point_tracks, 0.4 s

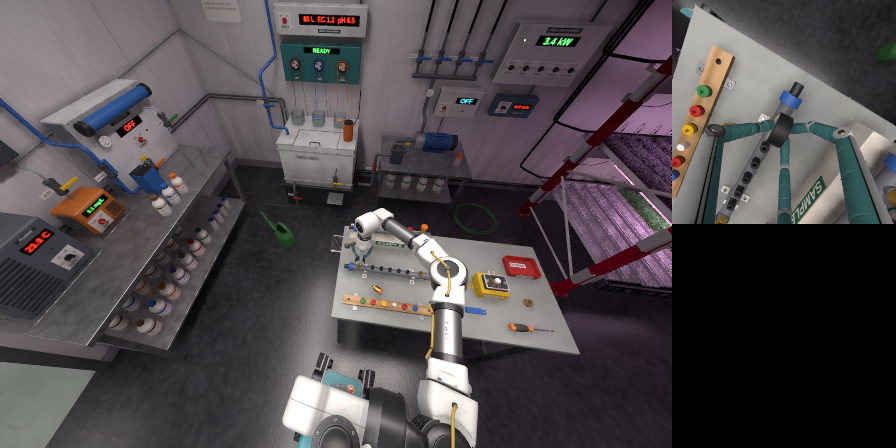R 123 179 1135, 0 62 79, 16 -78 61, 18, tips 0 -22 199, 10 7 197, -10 7 197. Base. Camera 1121, 0 -60 -80
0: (361.6, 245.5, 1.040)
1: (359.0, 261.6, 1.123)
2: (359.7, 255.0, 1.147)
3: (0.000, -0.022, 0.199)
4: (0.010, 0.007, 0.197)
5: (-0.010, 0.007, 0.197)
base: (0.000, 0.000, 0.000)

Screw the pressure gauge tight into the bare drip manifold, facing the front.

0: (362.7, 246.3, 1.041)
1: (358.6, 260.3, 1.131)
2: (361.8, 257.5, 1.141)
3: (0.000, 0.000, 0.192)
4: (0.009, -0.006, 0.194)
5: (-0.009, -0.006, 0.195)
